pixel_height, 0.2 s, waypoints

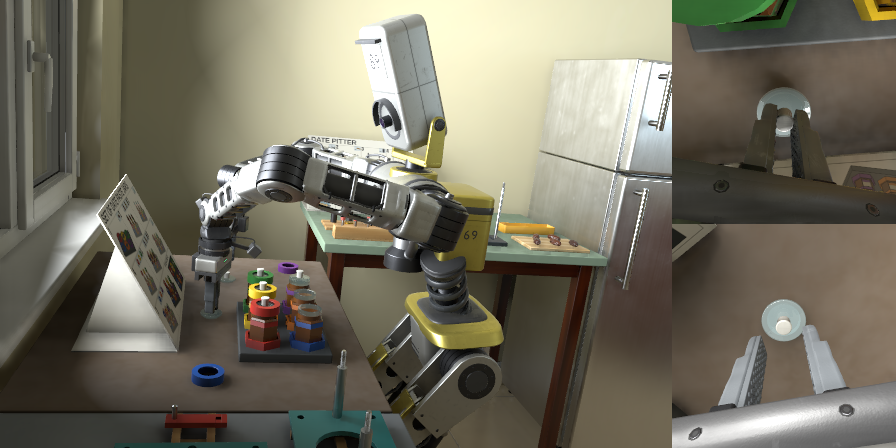R -231 480 1541, 0 100 0, 13 0 99, 33. L -221 511 1281, 0 100 0, -13 0 -99, 14. Base. Camera 544, 2 23 97, 99 -10 0

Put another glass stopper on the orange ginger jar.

R227257064500500500501 L214286076500500500493 B500500500
